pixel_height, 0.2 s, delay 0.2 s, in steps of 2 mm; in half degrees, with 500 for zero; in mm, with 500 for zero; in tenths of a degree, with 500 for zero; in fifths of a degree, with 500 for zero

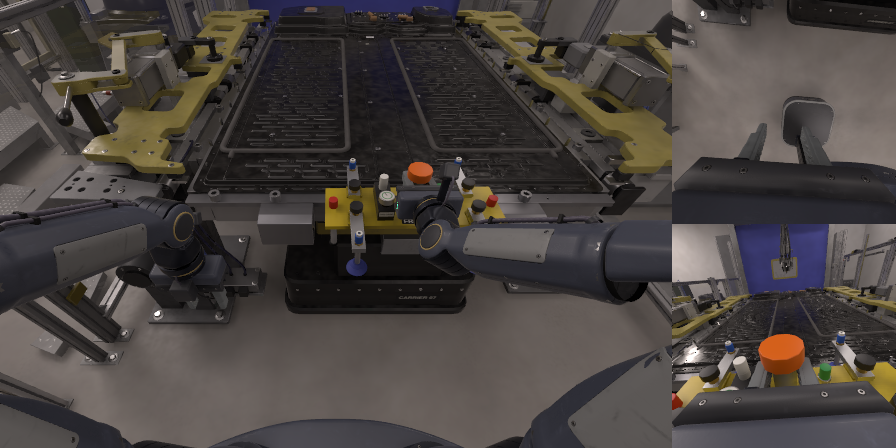R 166 398 511, -1 18 98, 100 0 1, 30. L -250 539 303, 0 100 0, 100 0 0, 48. Base. Head 0 46. Camera 1605, 0 73 69, 100 0 0

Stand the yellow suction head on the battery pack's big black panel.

R415175607501500500470 L206301533500500500500 B617459503 E500501
